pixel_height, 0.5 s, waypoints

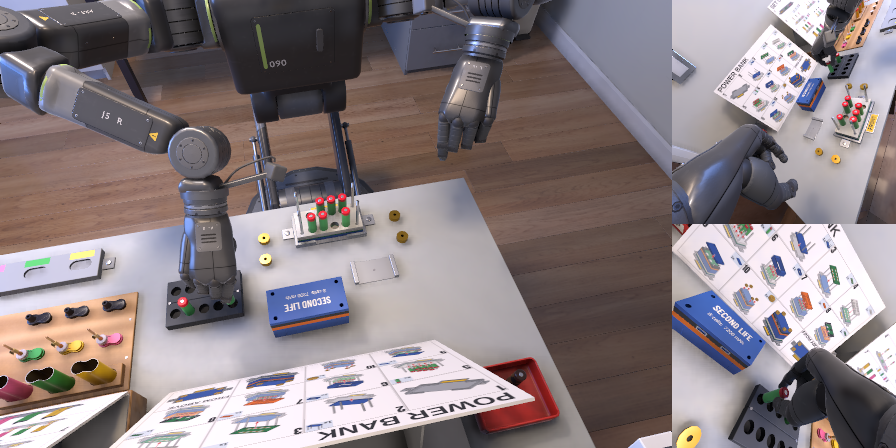R -196 598 301, -16 98 -7, 20 -4 -98, 2, tips 14 35 124, 16 60 125, 7 44 64, -10 41 57, -21 40 52. L 163 482 494, 0 100 0, 38 0 93, 15, tips 15 -26 124, 15 -68 125, 6 -43 74, -10 -40 66, -21 -39 59. Base. Camera 669, -3 82 58, 100 3 0

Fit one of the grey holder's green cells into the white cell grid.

R221250161500501500498t503512496i502488496m500501499r499503498l500502499 L446143187500500500499t500500500i500501500m500500500r500500500l500500499 B500500500
